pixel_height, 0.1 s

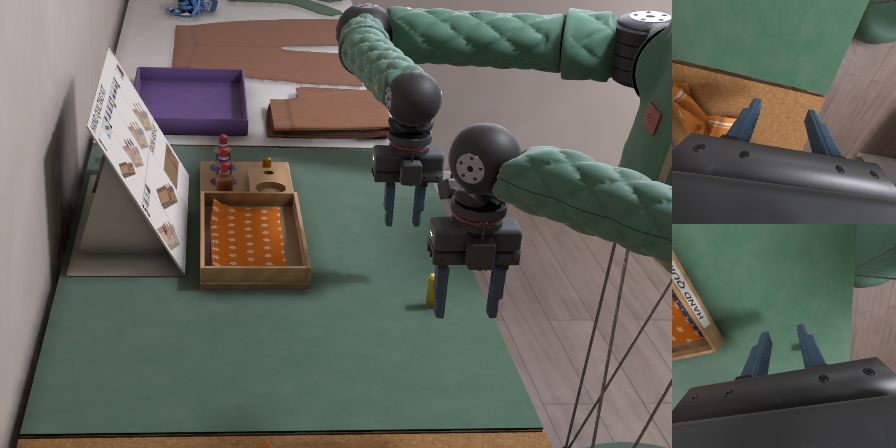R 156 776 1677, 0 100 0, 99 0 10, 35. L 211 710 1269, 0 100 0, 99 0 11, 59. Camera 891, 3 43 90, 100 -6 0

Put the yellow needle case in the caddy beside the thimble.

R417226117500500500500 L465306181
